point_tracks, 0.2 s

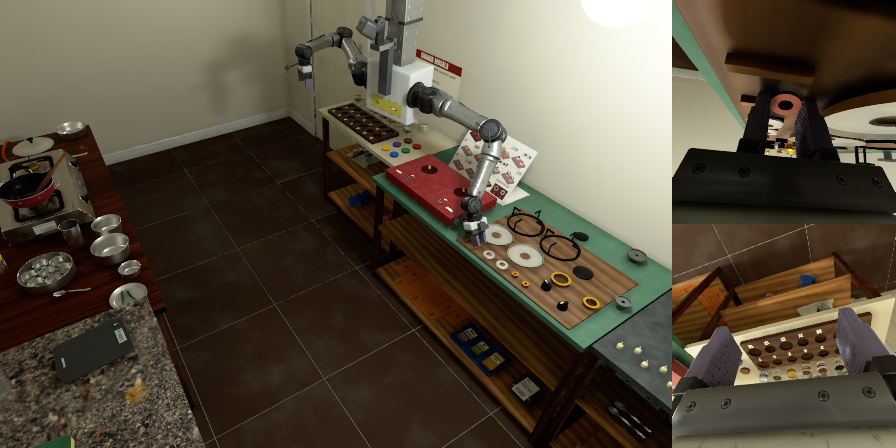R -176 -817 2639, 1 78 63, -42 -57 71, 94. L 638 78 2045, 26 94 21, 86 -33 39, 27. Base. Camera 2165, -1 -78 -63
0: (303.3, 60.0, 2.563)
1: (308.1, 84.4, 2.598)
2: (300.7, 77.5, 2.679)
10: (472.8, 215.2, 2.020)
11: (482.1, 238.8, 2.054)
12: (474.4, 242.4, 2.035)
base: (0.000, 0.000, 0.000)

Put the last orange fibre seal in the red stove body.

10: (473.2, 213.2, 2.014)
11: (482.0, 237.2, 2.047)
12: (475.3, 240.3, 2.031)
